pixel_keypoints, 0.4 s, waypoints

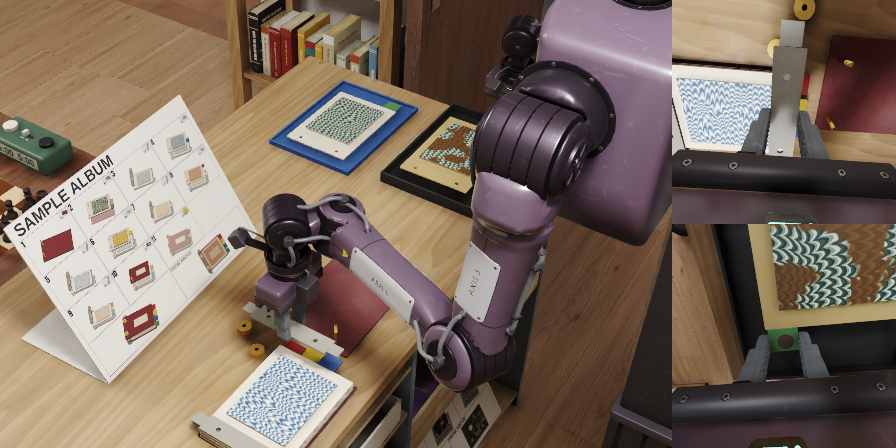R 351 -192 1949, 1 76 65, -83 -36 43, 31. L -70 157 1511, 1 76 65, 56 -54 63, 29. Base. Camera 1204, 0 -76 -65

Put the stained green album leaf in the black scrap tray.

R689266515686343517676338511 L452564500459642494452653506 B500500500
